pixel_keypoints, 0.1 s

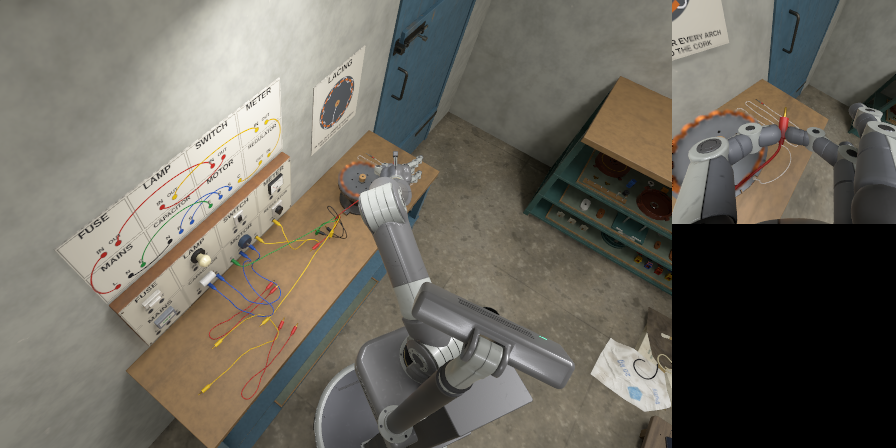R 226 -222 1691, 10 -45 89, 99 3 -10, 4, tips 0 -16 160, 30 94 177, 0 12 161, -30 94 176. Base. Camera 2381, 7 -53 -85

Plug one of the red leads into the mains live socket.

R554430504555412502559413502t500517488i500500500m500479487r500500500 B500500500
